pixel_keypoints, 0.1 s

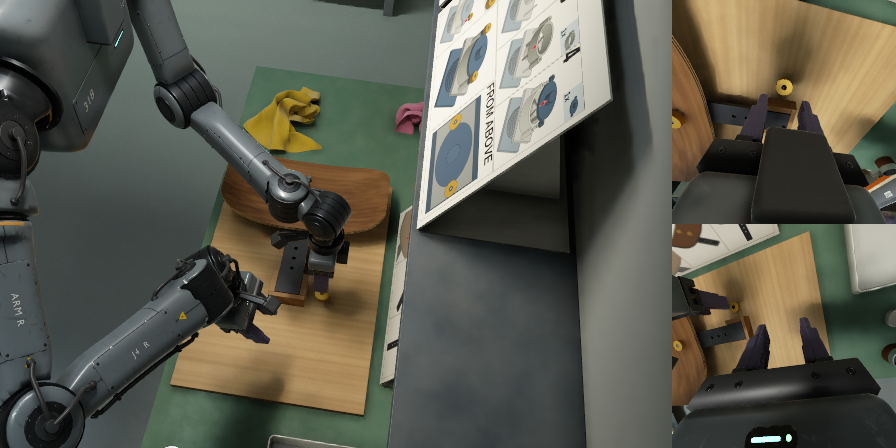R -128 179 1283, 37 49 79, -21 87 -44, 44. L -26 104 1447, -5 57 82, -14 81 -57, 45. Base. Camera 1349, 5 -57 -82

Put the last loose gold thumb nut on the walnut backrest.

R396607500432623500423673500 L488528502 B500500500
